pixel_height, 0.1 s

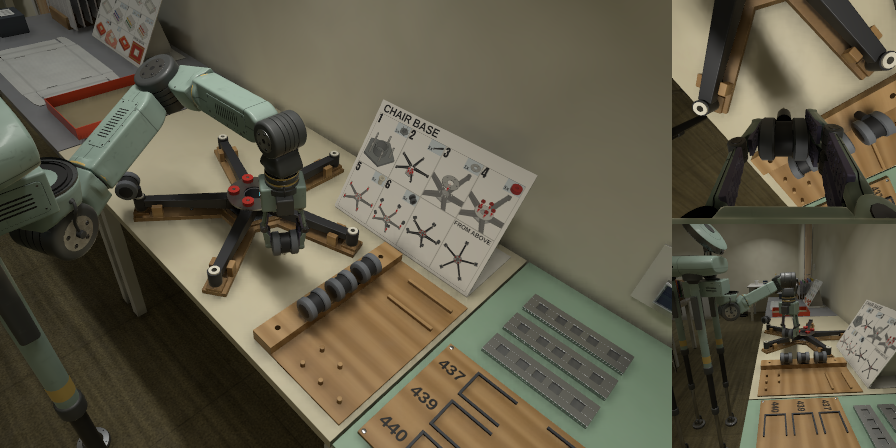R -68 690 742, 1 100 2, 98 -2 20, 52. Base. Camera 828, 4 66 75, 100 -6 0

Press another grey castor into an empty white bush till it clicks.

R251241138499518502491 B500500500
